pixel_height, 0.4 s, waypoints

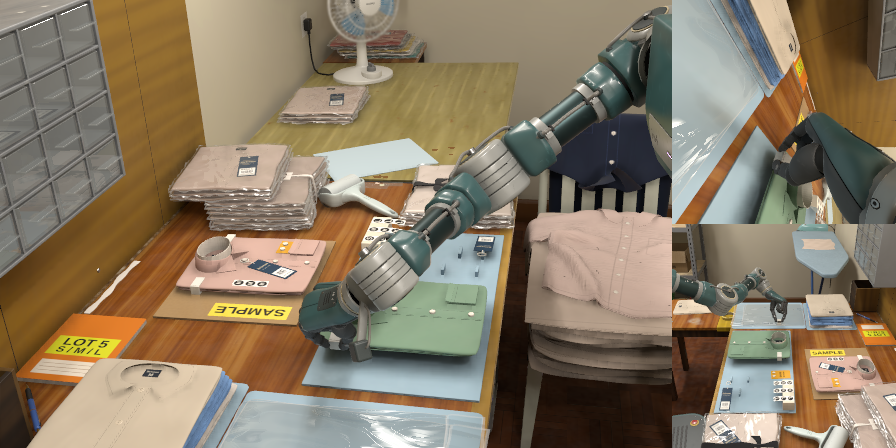R -53 721 1087, 12 86 49, -97 -1 26, 5, tips 16 32 124, 16 60 125, 7 45 62, -10 43 56, -22 42 51. Base. Camera 796, -3 43 90, 100 7 0

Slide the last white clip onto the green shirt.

R335364033502498499495t501513496i502489496m500500500r500500500l500500500 B500500500
